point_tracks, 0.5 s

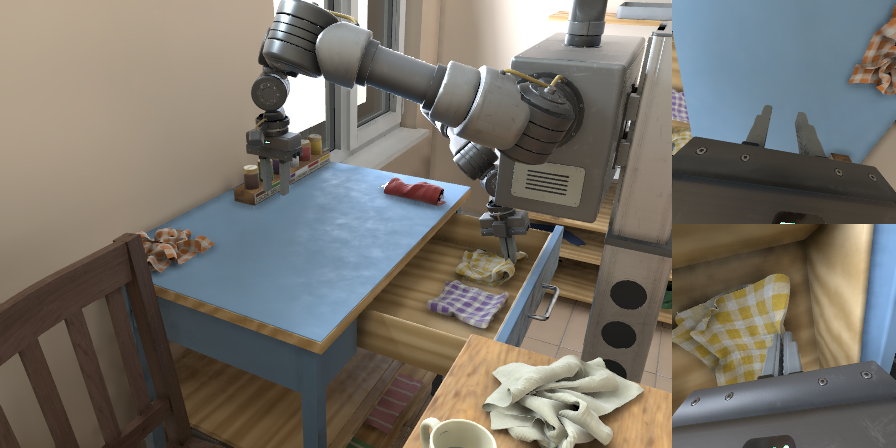R 443 88 1484, 24 93 29, 83 -5 -55, 3. L -129 -79 1256, 0 90 43, -87 -21 45, 34. Base. Camera 1385, -1 -90 -43
0: (501.9, 213.6, 1.450)
1: (505.2, 257.6, 1.491)
2: (514.1, 257.5, 1.478)
10: (272.2, 131.8, 1.205)
11: (264.8, 183.8, 1.268)
12: (285.4, 188.3, 1.244)
base: (0.000, 0.000, 0.000)

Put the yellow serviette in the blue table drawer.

0: (510.8, 223.8, 1.448)
1: (513.4, 267.7, 1.490)
2: (523.1, 267.6, 1.476)
10: (272.3, 131.8, 1.205)
11: (264.9, 183.8, 1.268)
12: (285.5, 188.3, 1.244)
